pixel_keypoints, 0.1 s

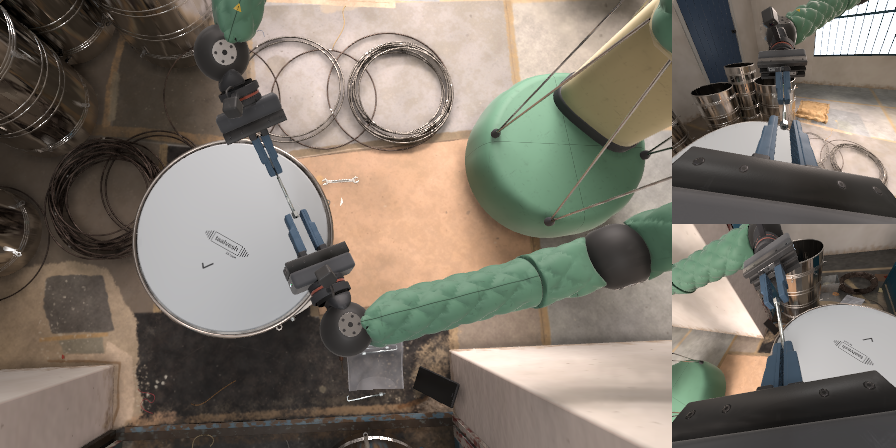R -113 -102 812, 35 84 41, -91 41 -7, 2. L -69 -8 791, -41 -86 30, 89 -31 33, 18. Camera 1534, 1 -15 -99

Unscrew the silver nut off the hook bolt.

R409322500442413500433418500 L488583500469491509453493491
